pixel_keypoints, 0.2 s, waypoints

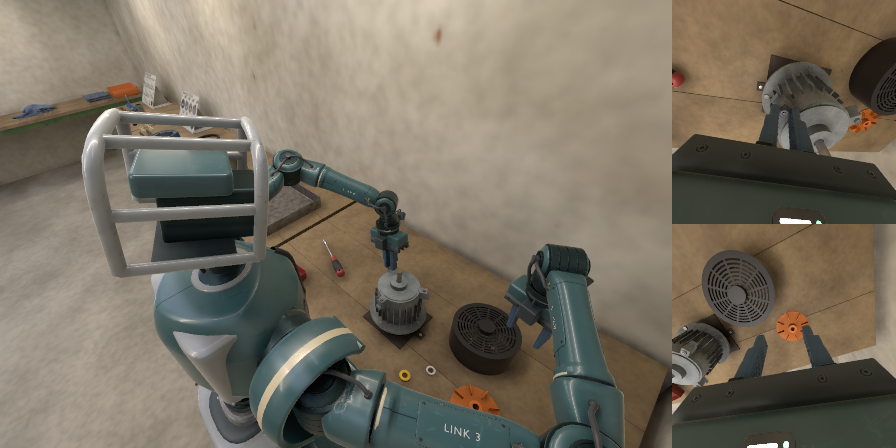R 404 230 650, 9 78 62, 51 50 -70, 50. L 171 127 952, 14 89 44, 63 27 -73, 15. Base. Camera 869, -10 -79 -61

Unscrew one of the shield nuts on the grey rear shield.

R705606500 L551509501555561507551557495 B500500500
